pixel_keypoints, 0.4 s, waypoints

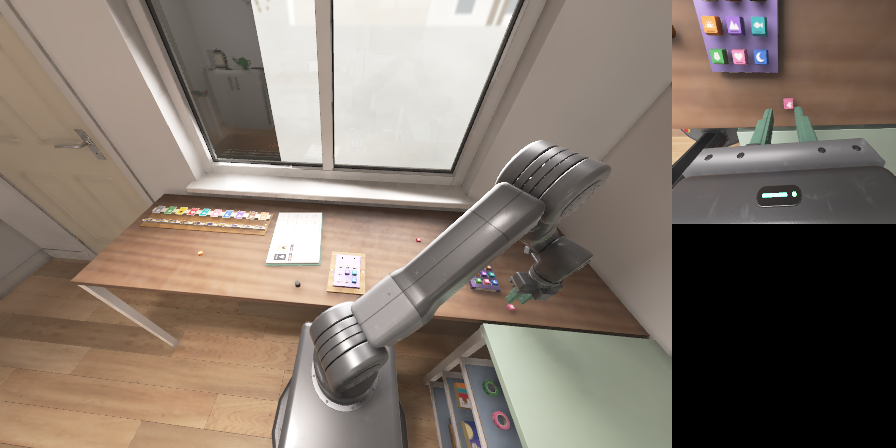R 585 243 725, 0 72 70, 100 3 -3, 30. Base. Camera 739, 0 -72 -70

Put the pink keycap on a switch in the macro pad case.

R703583508671612508687614506 B500500500
